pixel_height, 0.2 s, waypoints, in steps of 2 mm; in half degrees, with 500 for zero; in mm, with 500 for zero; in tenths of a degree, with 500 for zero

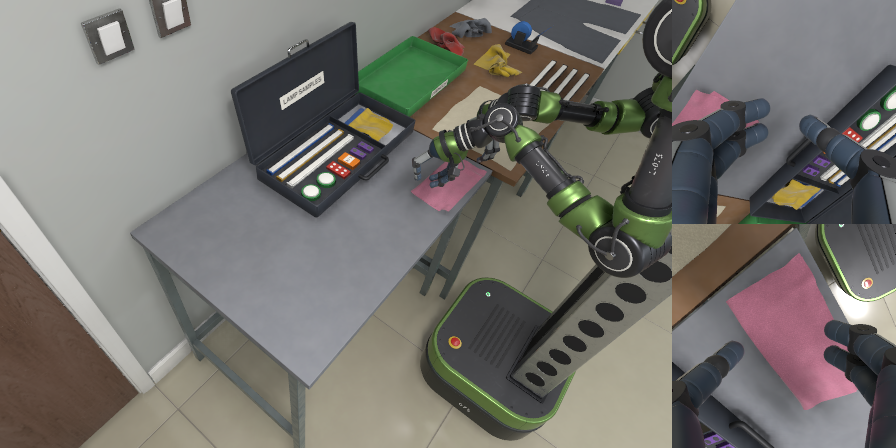R 466 849 1012, -4 100 8, 37 9 -93, 65, tips 0 -42 145, 12 40 147, -12 41 147. L 275 782 807, -24 96 10, -97 -25 4, 24, tips 0 22 145, 12 -20 147, -12 -20 147. Base. Camera 1761, 4 77 63, 100 -5 0

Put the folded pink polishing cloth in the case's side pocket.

R471151451497519499501t500500500i500500500m500500500 L418173497497504508501t500500500i500500500m500499500 B500500500
